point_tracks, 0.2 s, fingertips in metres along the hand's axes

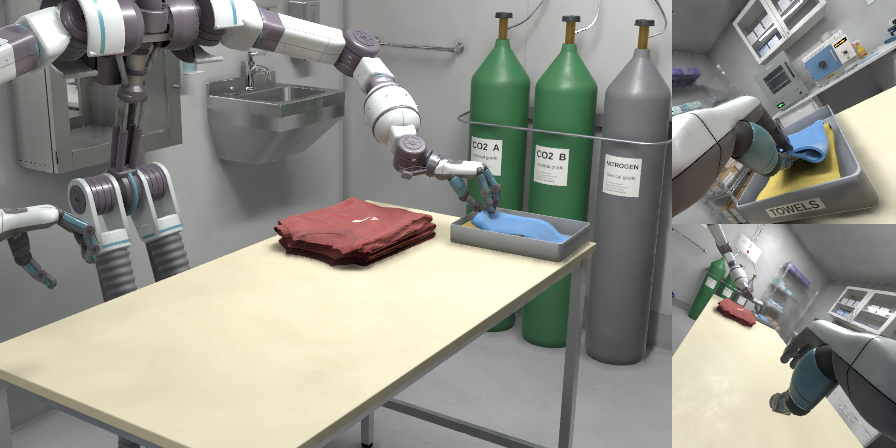R -488 75 1739, 44 76 47, 77 -59 24, 60, tips 21 18 153, 30 98 155, 6 98 155. L 394 -43 2489, 53 85 5, -77 45 45, 0, tips 21 -45 153, 30 -65 156, 6 -64 154. Base. Camera 764, 0 -96 -29
0: (27.2, 213.8, 1.683)
1: (47.8, 277.8, 1.730)
2: (84.5, 251.3, 1.749)
3 thumb: (0.021, 0.018, 0.153)
4 index: (0.030, 0.098, 0.155)
5 middle: (0.006, 0.098, 0.155)
10: (462.5, 167.3, 2.483)
11: (483.3, 208.4, 2.493)
12: (489.7, 204.8, 2.484)
13 thumb: (0.021, -0.045, 0.153)
14 index: (0.030, -0.065, 0.156)
15 middle: (0.006, -0.064, 0.154)
base: (0.000, 0.000, 0.000)

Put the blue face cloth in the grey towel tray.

0: (27.2, 213.8, 1.683)
1: (47.8, 277.9, 1.730)
2: (84.6, 251.3, 1.749)
5 middle: (0.006, 0.098, 0.154)
10: (461.8, 169.2, 2.486)
11: (482.9, 210.1, 2.496)
12: (489.3, 206.5, 2.487)
13 thumb: (0.023, -0.064, 0.147)
14 index: (0.029, -0.049, 0.149)
15 middle: (0.007, -0.060, 0.151)
